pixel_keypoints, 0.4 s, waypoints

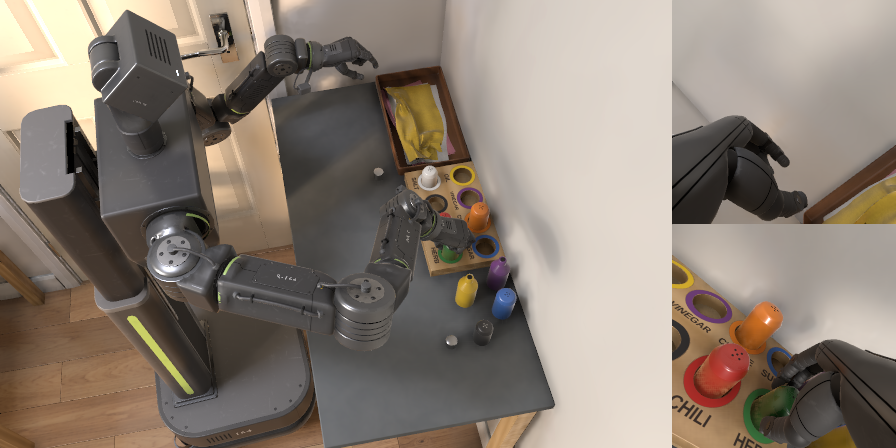R 245 44 1429, 13 51 85, 99 -14 -7, 27, tips 13 17 104, 20 55 105, 5 59 105, -9 36 47, -18 35 43. L 70 -346 1515, 65 29 70, -73 47 49, 17, tips 12 -19 105, 13 -61 106, 5 -36 62, -8 -34 55, -18 -33 50. Base. Camera 1311, -6 -52 -85

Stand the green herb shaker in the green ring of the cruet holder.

R615486501606531500621529501t500515497i499495499m500492498r500500500l500500500 L495232500523278501537262499t500500500i500499501m500500499r500500499l500500499 B500500500
